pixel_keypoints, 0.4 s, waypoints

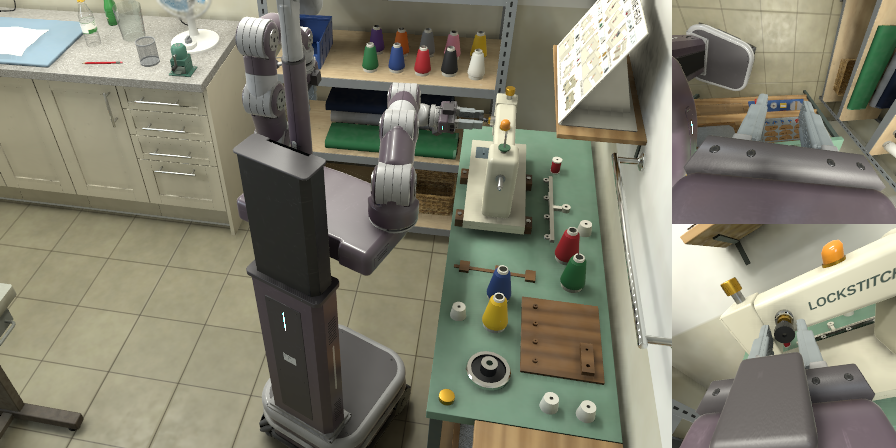R 447 -326 2101, 98 11 -19, -20 81 -56, 35. L -82 -372 2042, 9 65 76, 36 -73 58, 44. Base. Camera 1418, -4 -74 -67

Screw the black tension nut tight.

R603338501641345506641343495 L467268500476306500468326500 B500500500
